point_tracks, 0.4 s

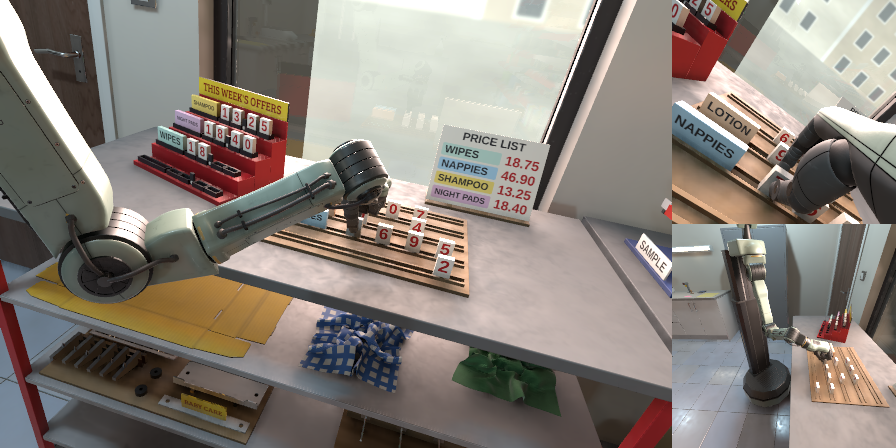R 40 -8 828, -4 68 73, 31 -69 66, 1, tips 19 42 149, 21 72 150, 8 53 89, -13 48 80. Base. Camera 1269, 14 -88 -46
0: (359.8, 173.7, 0.741)
1: (353.4, 222.8, 0.821)
2: (356.3, 215.6, 0.835)
3: (0.019, 0.042, 0.149)
4: (0.021, 0.072, 0.150)
5: (0.008, 0.053, 0.089)
6: (-0.013, 0.048, 0.080)
base: (0.000, 0.000, 0.000)

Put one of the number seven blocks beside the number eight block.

0: (357.6, 145.2, 0.726)
1: (351.5, 198.2, 0.806)
2: (354.4, 191.9, 0.819)
3: (0.021, 0.050, 0.147)
4: (0.022, 0.064, 0.148)
5: (0.008, 0.052, 0.082)
6: (-0.013, 0.049, 0.074)
